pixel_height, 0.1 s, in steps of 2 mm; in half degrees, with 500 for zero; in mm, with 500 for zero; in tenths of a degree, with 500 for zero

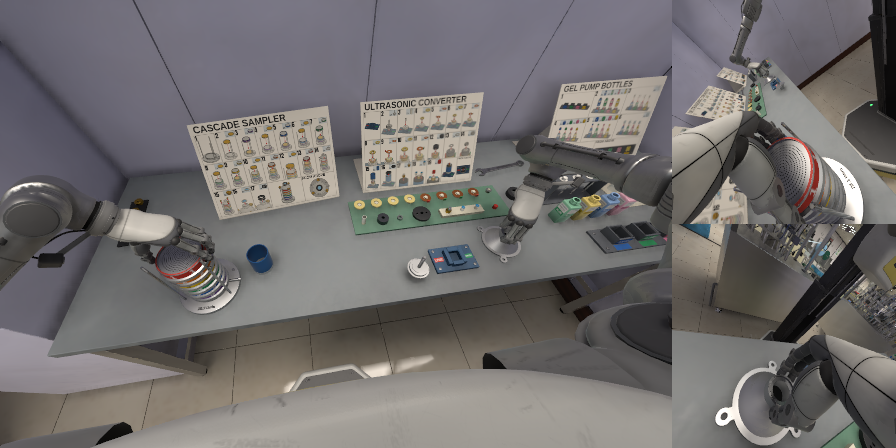R 525 631 426, 0 100 0, -52 0 -86, 40, tips 14 22 134, 26 78 135, 7 77 135, -11 47 60. L -352 505 272, 0 100 2, -98 1 -20, 104, tips 8 14 131, 25 -112 135, 7 -113 135, -11 -110 132. Base. Camera 1484, 0 81 59, 100 0 0

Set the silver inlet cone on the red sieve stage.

R510230431500500500485t500521495i498490498m500491497r500500500 L178255494t500500500i499497499m500499500r500496499 B500500500
